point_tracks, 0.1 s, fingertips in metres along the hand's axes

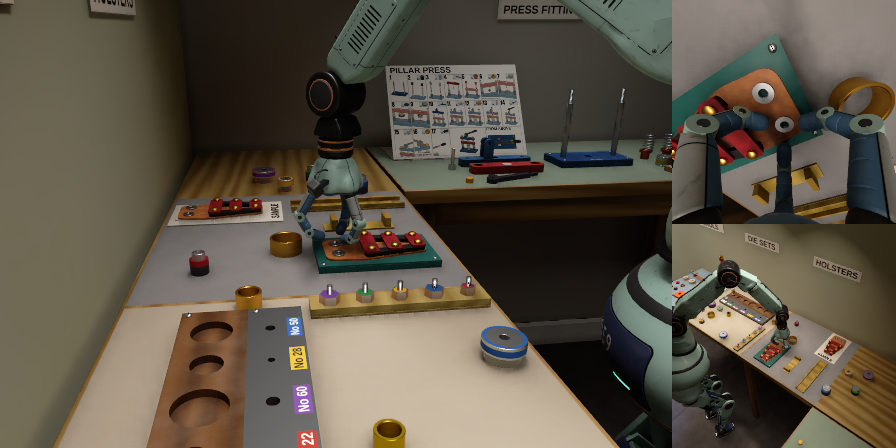R -1 26 977, -1 94 33, -63 -26 73, 36, tips 0 -26 133, 22 13 133, -22 13 133. Base. Camera 379, 0 -94 -33
0: (334.5, 171.4, 0.938)
1: (344.5, 242.4, 0.957)
2: (324.3, 233.5, 0.998)
3 thumb: (0.000, -0.026, 0.133)
4 index: (0.022, 0.013, 0.133)
5 middle: (-0.022, 0.013, 0.133)
base: (0.000, 0.000, 0.000)

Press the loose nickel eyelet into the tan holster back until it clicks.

0: (335.4, 159.1, 0.929)
1: (349.8, 232.8, 0.940)
2: (321.0, 220.7, 0.998)
3 thumb: (0.000, -0.037, 0.139)
4 index: (0.033, 0.019, 0.140)
5 middle: (-0.033, 0.019, 0.140)
